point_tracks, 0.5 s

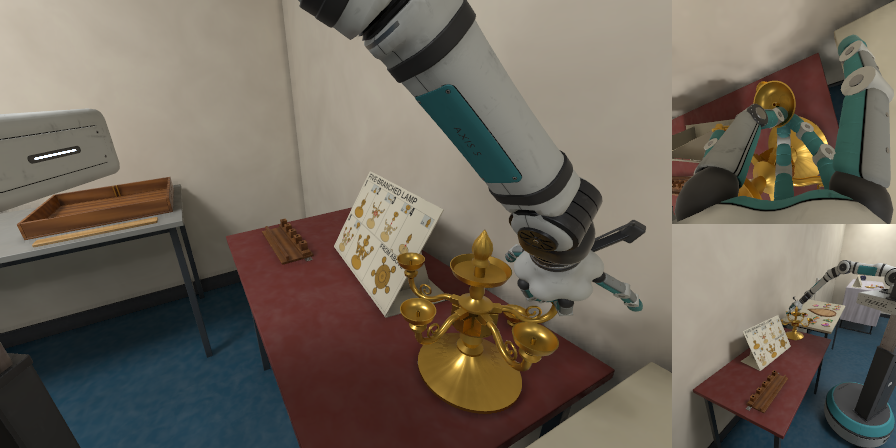R 367 114 533, 50 51 70, -58 80 -16, 2, tips 0 -6 145, 89 -29 145, 5 8 147, -7 8 148, -89 -29 145. Base. Camera 544, -7 -92 -40
0: (554.8, 260.9, 0.449)
1: (559.5, 286.0, 0.535)
2: (553.4, 297.1, 0.532)
3: (0.000, -0.006, 0.145)
4: (0.089, -0.029, 0.145)
5: (0.005, 0.008, 0.147)
6: (-0.007, 0.008, 0.148)
7: (-0.089, -0.029, 0.145)
base: (0.000, 0.000, 0.000)

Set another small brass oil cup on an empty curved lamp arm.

0: (554.6, 262.5, 0.450)
1: (559.2, 287.8, 0.535)
2: (553.6, 297.9, 0.532)
3: (-0.002, 0.010, 0.134)
5: (-0.004, -0.005, 0.137)
6: (0.002, 0.000, 0.141)
